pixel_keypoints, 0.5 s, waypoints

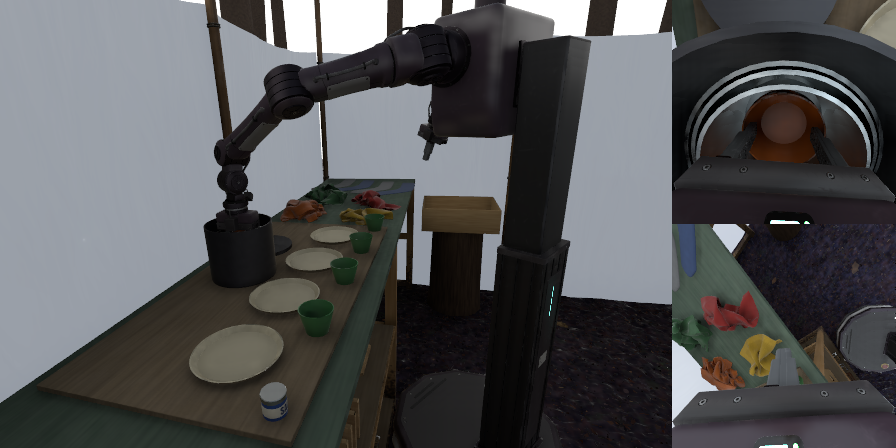R 362 -268 1452, -16 84 51, 64 49 -60, 0. L -273 80 1054, 5 95 30, 96 4 -27, 76. Base. Camera 1266, -4 -95 -30

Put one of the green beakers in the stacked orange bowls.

R597356500 L400472496412533502399531490 B500500500
